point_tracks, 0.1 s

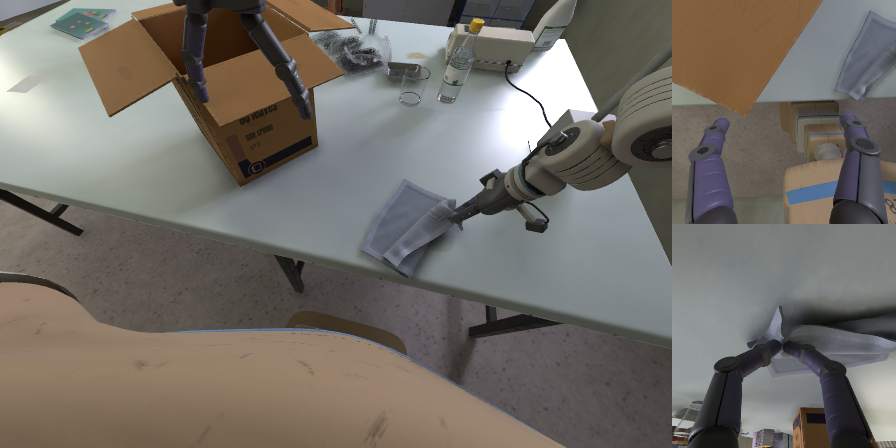R 265 -23 523, -20 26 94, -78 54 -32, 1, tips 0 -11 145, 0 7 144. L -112 -164 316, 0 50 87, 97 21 -12, 126, tips 0 75 146, 0 -74 147. Head 14 60. Camera 1256, 0 -50 -87
0: (503.4, 191.0, 0.410)
1: (459.0, 209.9, 0.527)
2: (453.0, 214.9, 0.520)
3: (0.000, -0.011, 0.145)
4: (0.000, 0.007, 0.144)
10: (208.3, -28.9, 0.212)
11: (302.7, 107.6, 0.308)
12: (200.1, 91.4, 0.325)
13: (0.000, 0.075, 0.146)
14: (0.000, -0.074, 0.147)
head: (0.244, 1.045)

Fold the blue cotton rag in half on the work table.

0: (496.6, 169.0, 0.400)
1: (454.8, 197.2, 0.515)
2: (449.6, 202.4, 0.508)
3: (0.000, -0.001, 0.140)
4: (0.000, -0.006, 0.139)
10: (208.3, -28.6, 0.213)
11: (302.7, 107.6, 0.308)
12: (200.2, 91.5, 0.326)
